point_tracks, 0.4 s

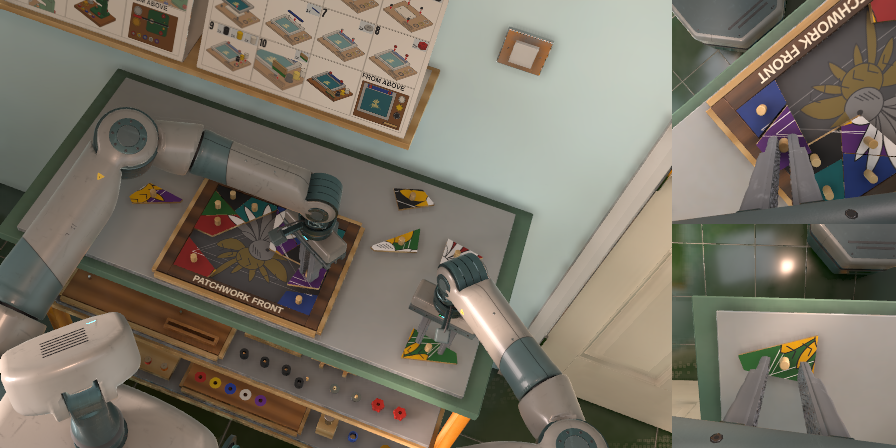R 188 231 1547, -10 54 83, -89 -43 17, 36. L -54 95 1587, -10 55 83, -64 -68 36, 12. Base. Camera 1451, 10 -55 -83
0: (443.9, 313.3, 1.447)
1: (443.7, 347.0, 1.542)
2: (417.9, 334.1, 1.552)
10: (313.1, 238.8, 1.488)
11: (303.3, 264.9, 1.593)
12: (313.2, 275.8, 1.582)
base: (0.000, 0.000, 0.000)

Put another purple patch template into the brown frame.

0: (442.8, 313.8, 1.449)
1: (442.6, 347.5, 1.544)
2: (416.9, 334.6, 1.554)
10: (311.6, 239.8, 1.493)
11: (303.8, 267.7, 1.597)
12: (310.0, 274.6, 1.589)
